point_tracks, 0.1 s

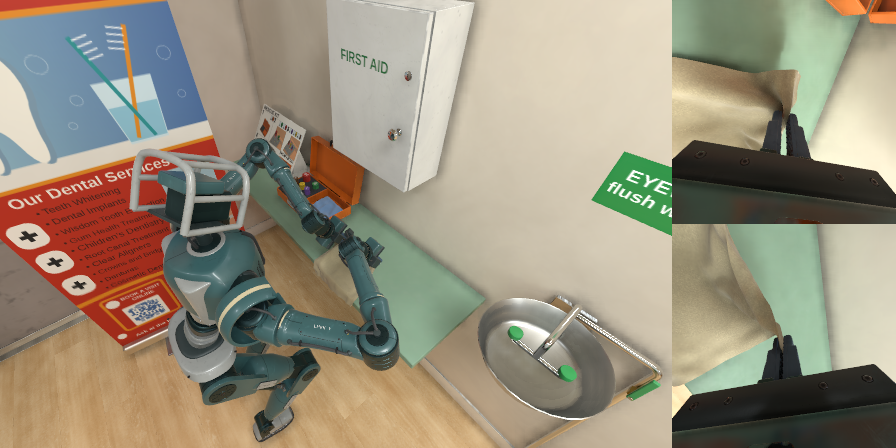R 145 127 1068, 48 27 83, 62 -78 -10, 2. L 34 59 1172, 52 31 79, 61 -78 -10, 8. Base. Camera 935, -4 -73 -69
0: (362.7, 253.0, 0.968)
1: (374.8, 262.1, 1.069)
2: (378.8, 257.3, 1.067)
10: (326.7, 229.3, 1.076)
11: (346.2, 235.6, 1.170)
12: (341.6, 241.4, 1.173)
base: (0.000, 0.000, 0.000)

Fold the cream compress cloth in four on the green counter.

0: (366.8, 252.2, 0.979)
1: (379.8, 259.8, 1.080)
2: (383.3, 255.3, 1.077)
10: (330.4, 228.6, 1.087)
11: (350.0, 234.0, 1.180)
12: (346.3, 239.1, 1.183)
